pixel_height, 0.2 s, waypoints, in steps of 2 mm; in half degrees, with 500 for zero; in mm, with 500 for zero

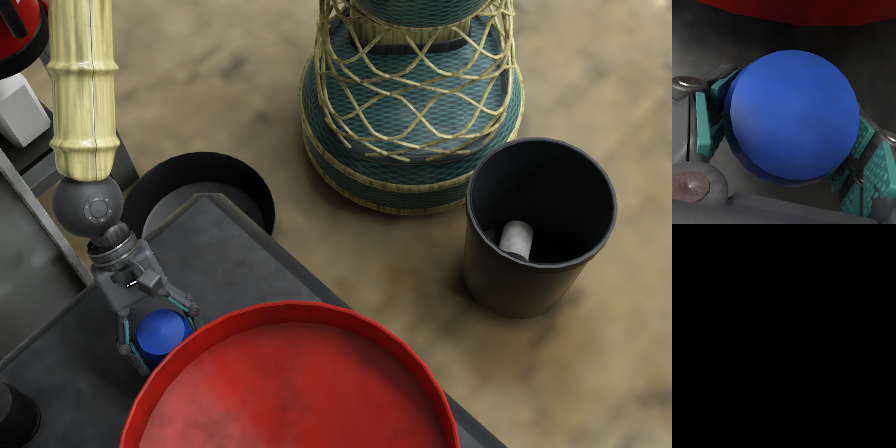R -270 1128 392, 33 77 -54, -86 1 -51, 76. Camera 1945, -3 89 45, 100 4 0

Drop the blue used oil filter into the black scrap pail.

R158325423500500500491
